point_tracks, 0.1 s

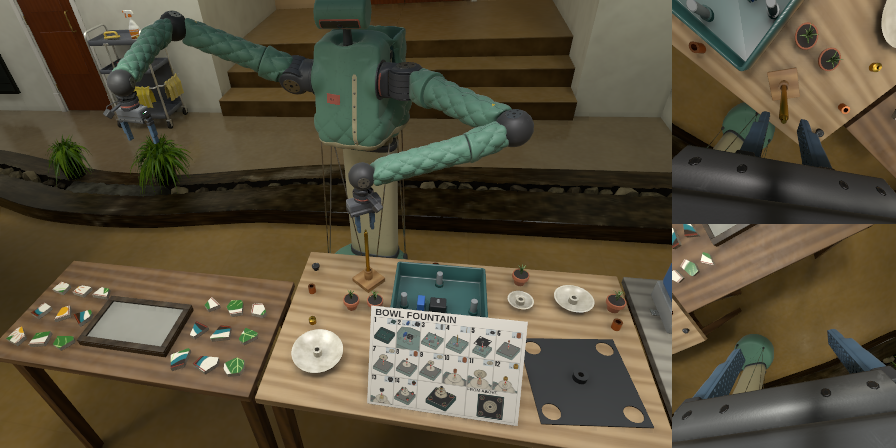R -707 -314 1675, 9 78 62, -92 -16 34, 110. L 102 11 1592, 9 78 61, -95 26 -18, 38. Base. Camera 1263, -9 -78 -62
0: (129.9, 106.5, 1.602)
1: (156.0, 139.1, 1.653)
2: (128.3, 135.6, 1.698)
10: (362.5, 197.9, 1.518)
11: (356.7, 228.2, 1.586)
12: (372.2, 224.0, 1.597)
base: (0.000, 0.000, 0.000)

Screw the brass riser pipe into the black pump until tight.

0: (130.0, 106.5, 1.601)
1: (156.0, 139.1, 1.653)
2: (128.3, 135.5, 1.698)
10: (363.1, 204.2, 1.534)
11: (357.2, 233.9, 1.603)
12: (372.5, 229.7, 1.613)
